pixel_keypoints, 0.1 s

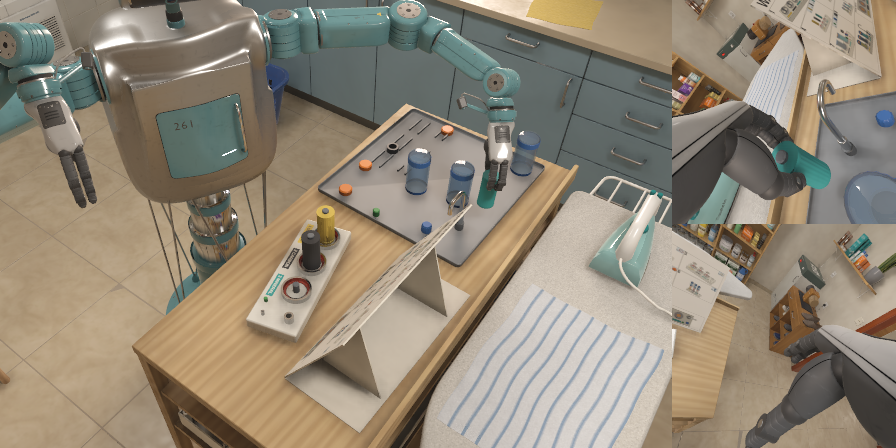R -427 -80 1055, 1 70 72, 43 65 -63, 96, tips 15 -12 123, 21 106 124, 4 106 125. L 368 -109 1493, 1 70 72, -6 -72 70, 35, tips 15 -22 124, 24 -71 125, 6 -72 125. Base. Camera 1142, 0 -70 -72

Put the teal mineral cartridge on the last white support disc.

R224340500 L660347468649401467651418474t502479495i499510498m499511497 B500500500
